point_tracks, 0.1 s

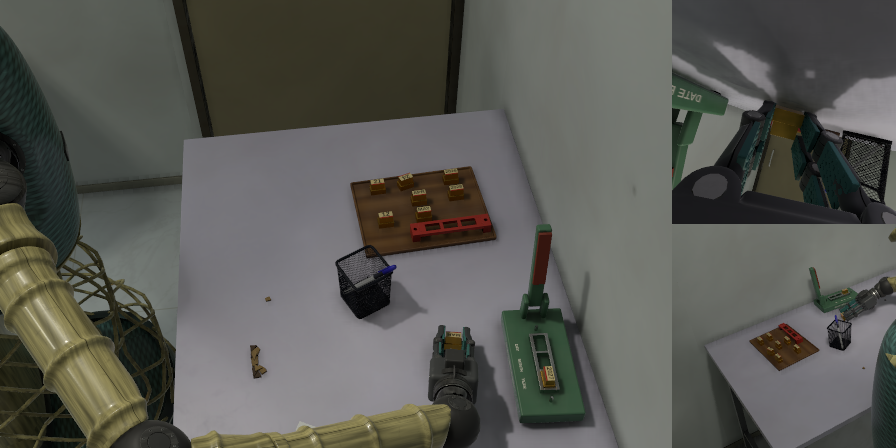R 213 216 1543, 13 -42 90, -99 -6 11, 31. Base. Camera 1340, -5 -66 -75
0: (452.0, 380.8, 1.435)
1: (466.6, 343.2, 1.540)
2: (438.2, 340.9, 1.545)
base: (0.000, 0.000, 0.000)

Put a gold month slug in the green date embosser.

0: (451.5, 380.7, 1.436)
1: (470.3, 343.2, 1.540)
2: (433.5, 340.3, 1.547)
